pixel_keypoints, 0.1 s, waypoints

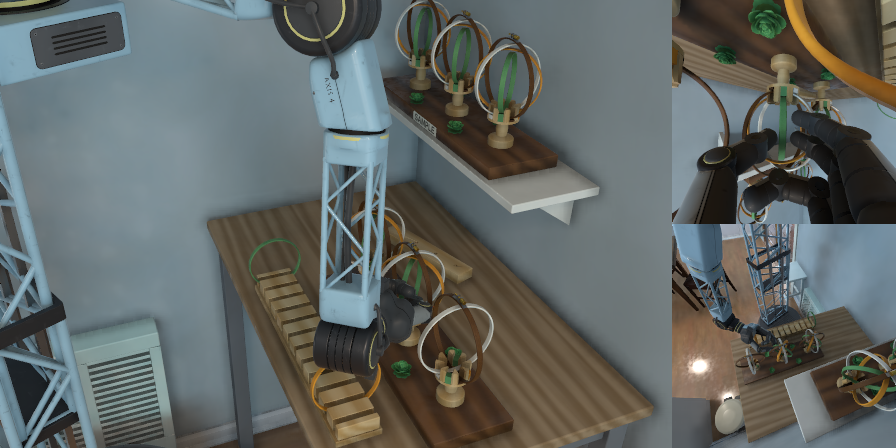R 112 133 1298, 34 -14 93, -93 -20 31, 16, tips 0 -21 176, 30 18 178, 0 18 178, -30 -25 119. Base. Camera 949, 0 -86 -51

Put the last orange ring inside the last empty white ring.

R542635500572614500550606501t500500500i500500500m500499500r500500500
